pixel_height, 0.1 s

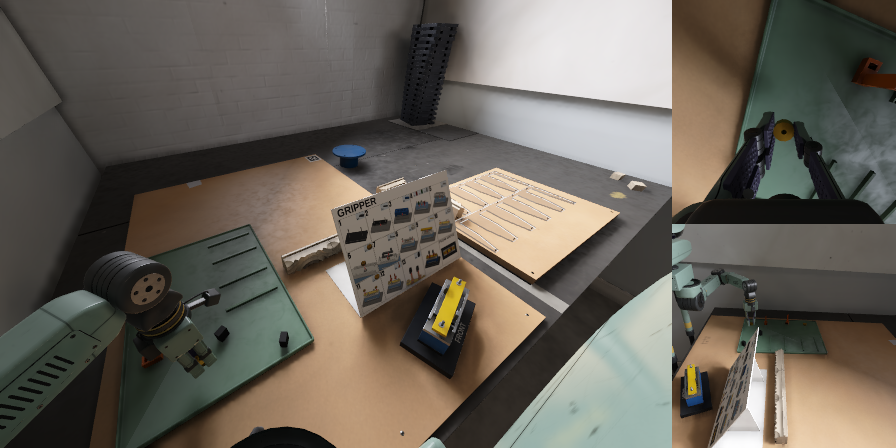R -278 498 197, 0 100 0, -78 0 63, 24. Base. Camera 577, 0 62 79, 100 0 0

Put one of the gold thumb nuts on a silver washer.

R221350094500488500489 B500500500
